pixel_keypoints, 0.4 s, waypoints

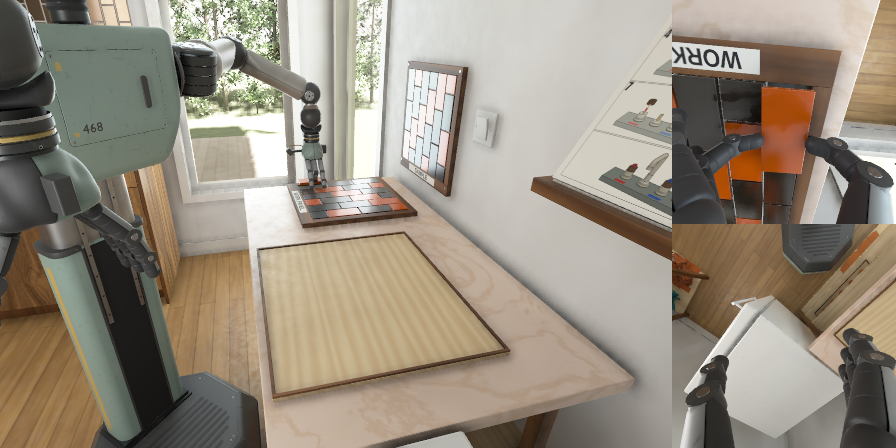R -267 69 385, 0 90 44, 51 -38 77, 126, tips 0 -75 145, 23 74 147, 0 74 147, -23 74 147. L -88 -166 1436, 1 91 40, -25 -39 89, 42, tips 0 31 130, 23 -101 129, 0 -29 131, -23 -98 133. Base. Camera 520, 0 -90 -44

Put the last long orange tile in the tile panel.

R198433500153665501304552500 L475394506474438502478444511t500489496i500500500m500518493r500496496 B500500500
